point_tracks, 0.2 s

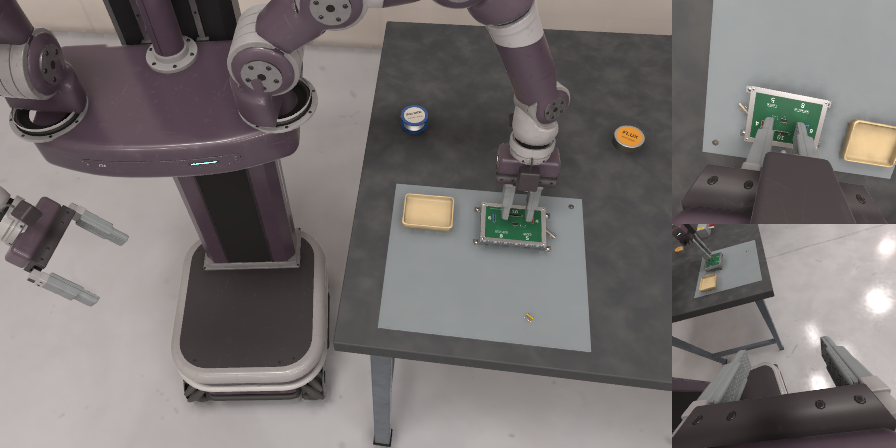R -343 64 966, 77 49 41, -23 82 -53, 94. L 316 -24 1140, 2 75 67, -99 -9 13, 29. Camera 999, -6 -55 -83
0: (23.9, 226.8, 0.916)
1: (118.3, 234.3, 0.996)
2: (85.8, 300.2, 0.935)
10: (528.6, 153.1, 1.060)
11: (502.1, 208.2, 1.143)
12: (531.0, 210.7, 1.136)

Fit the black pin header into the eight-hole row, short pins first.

0: (24.0, 226.7, 0.916)
1: (118.4, 234.2, 0.996)
2: (85.9, 300.2, 0.936)
10: (528.8, 153.3, 1.060)
11: (502.3, 208.4, 1.143)
12: (531.3, 210.9, 1.136)
